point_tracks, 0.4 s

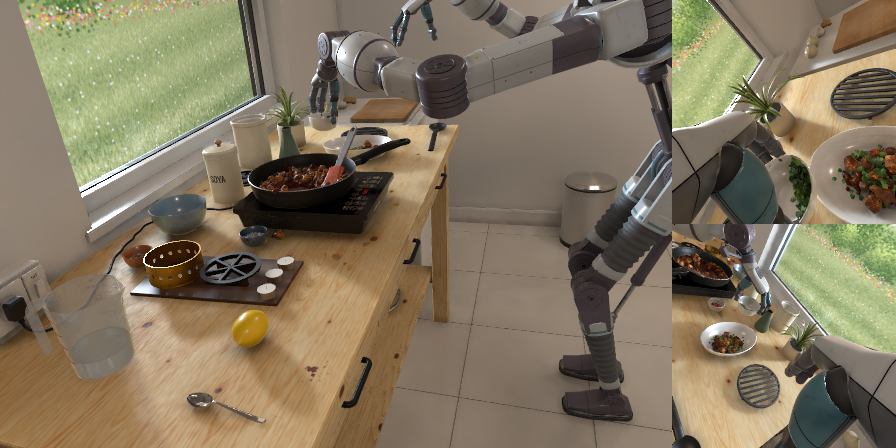R 294 -679 1934, 10 90 43, -95 22 -22, 119, tips 21 -14 152, 30 130 154, 6 130 155. L -34 -354 1714, -1 93 38, 44 34 -83, 89, tips 22 -3 154, 30 -111 155, 6 -113 155. Base. Camera 1461, -10 -90 -43
0: (414.0, 2.5, 1.882)
1: (432.5, 35.1, 1.949)
2: (397.7, 40.4, 1.918)
3: (0.021, -0.014, 0.152)
4: (0.030, 0.130, 0.154)
5: (0.006, 0.130, 0.155)
10: (324.6, 76.0, 1.669)
11: (331.8, 117.0, 1.668)
12: (317.7, 111.3, 1.759)
13: (0.022, -0.003, 0.154)
14: (0.030, -0.111, 0.155)
15: (0.006, -0.113, 0.155)
base: (0.000, 0.000, 0.000)

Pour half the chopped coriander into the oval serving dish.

0: (414.0, 2.5, 1.882)
1: (432.5, 35.2, 1.949)
2: (397.7, 40.4, 1.919)
10: (317.1, 75.8, 1.658)
11: (327.4, 116.1, 1.670)
12: (315.5, 111.1, 1.748)
13: (0.021, -0.019, 0.154)
14: (0.029, -0.101, 0.155)
15: (0.006, -0.107, 0.154)
